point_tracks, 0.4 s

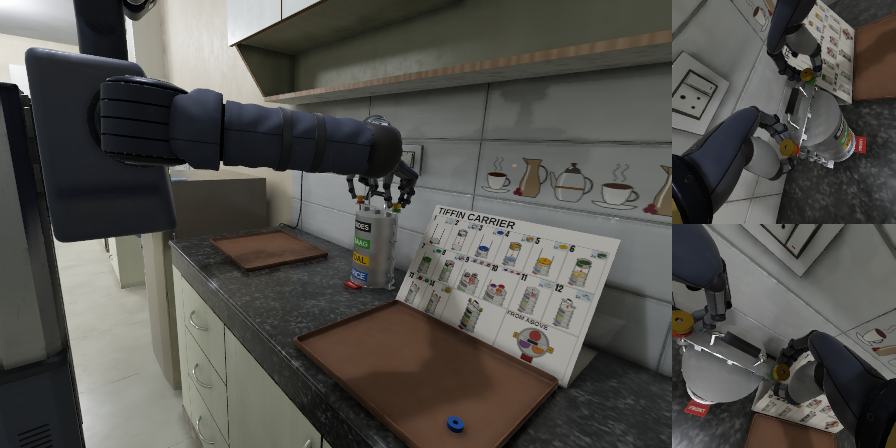R 171 -59 963, -4 97 22, 85 -8 51, 27, tips 14 25 124, 24 66 125, 6 68 125, -10 43 56, -22 42 50. L 79 -92 1083, -4 97 23, -97 -9 21, 26, tips 16 -27 124, 24 -68 125, 6 -68 125, -10 -42 56, -22 -42 51. Base. Camera 426, 4 -97 -23
0: (398.6, 159.2, 0.936)
1: (388.6, 202.5, 0.950)
2: (401.3, 201.7, 0.975)
3: (0.014, 0.025, 0.124)
4: (0.024, 0.066, 0.125)
5: (0.006, 0.068, 0.125)
6: (-0.010, 0.043, 0.056)
7: (-0.022, 0.042, 0.050)
10: (361.7, 156.0, 1.056)
11: (352.6, 193.7, 1.088)
12: (366.7, 194.7, 1.079)
13: (0.016, -0.027, 0.124)
14: (0.024, -0.068, 0.125)
15: (0.006, -0.068, 0.125)
16: (-0.010, -0.042, 0.056)
17: (-0.022, -0.042, 0.051)
base: (0.000, 0.000, 0.000)

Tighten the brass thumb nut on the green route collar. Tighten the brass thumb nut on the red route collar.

0: (399.0, 159.1, 0.935)
1: (394.7, 203.3, 0.940)
2: (396.0, 200.8, 0.984)
3: (0.015, 0.026, 0.124)
5: (0.006, 0.067, 0.125)
6: (-0.010, 0.042, 0.057)
7: (-0.021, 0.041, 0.051)
10: (361.3, 156.1, 1.055)
11: (352.1, 194.2, 1.077)
12: (366.1, 194.3, 1.088)
14: (0.024, -0.067, 0.125)
15: (0.006, -0.067, 0.125)
16: (-0.010, -0.040, 0.062)
17: (-0.022, -0.040, 0.055)
base: (0.000, 0.000, -0.001)
